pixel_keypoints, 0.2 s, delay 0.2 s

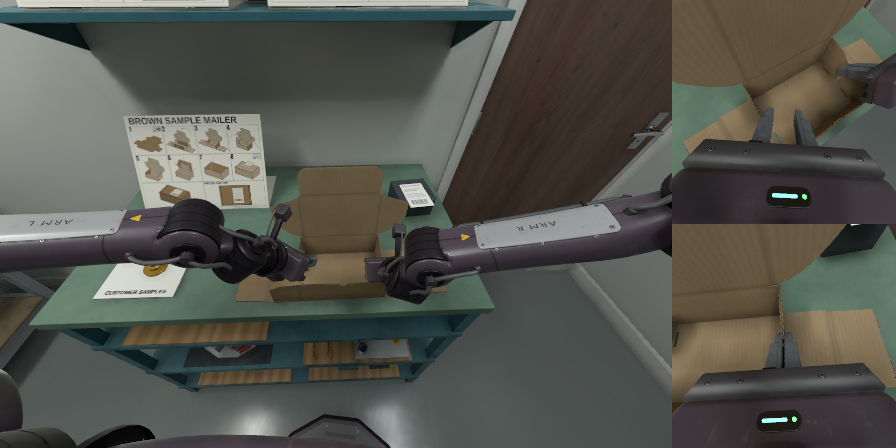R 118 99 638, -4 -1 100, 100 -4 3, 2. L -70 80 570, 39 14 91, 82 40 -41, 28. Base. Head 6 46. Camera 577, 0 -69 -72

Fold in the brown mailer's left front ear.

R556568498541555499546554498 L389557472443575442441564431 B500500500
